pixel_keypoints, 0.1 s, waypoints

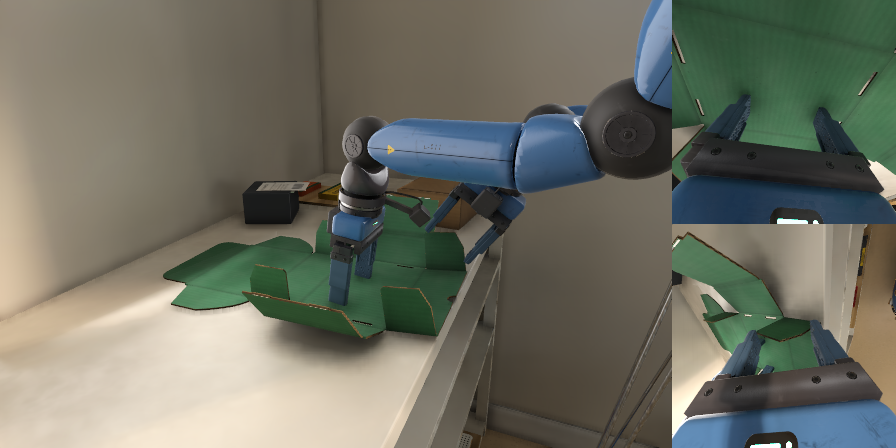R 193 26 774, -50 71 50, 76 64 -15, 70. L 25 92 739, -10 92 38, -42 30 -85, 89. Base. Camera 342, -3 -95 -32

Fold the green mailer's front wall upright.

R658438503590495502631544503 L523496506500624504528578508 B500500500
